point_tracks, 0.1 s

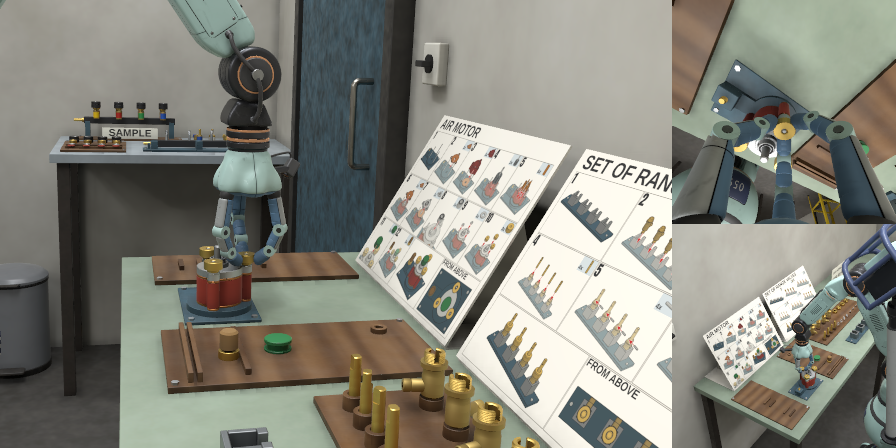R -127 42 1125, -4 97 22, 36 22 -91, 18, tips 0 -17 146, 16 8 146, -15 9 146. Base. Camera 364, 4 -98 -22
0: (246.5, 169.0, 1.098)
1: (241.5, 249.6, 1.142)
2: (248.4, 256.5, 1.107)
3: (0.000, -0.017, 0.146)
4: (0.016, 0.008, 0.146)
5: (-0.015, 0.009, 0.146)
base: (0.000, 0.000, 0.000)

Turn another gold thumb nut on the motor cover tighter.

0: (246.1, 167.7, 1.097)
1: (242.1, 250.0, 1.132)
2: (246.8, 253.5, 1.115)
3: (0.001, -0.003, 0.139)
4: (-0.003, 0.001, 0.136)
5: (0.000, -0.004, 0.136)
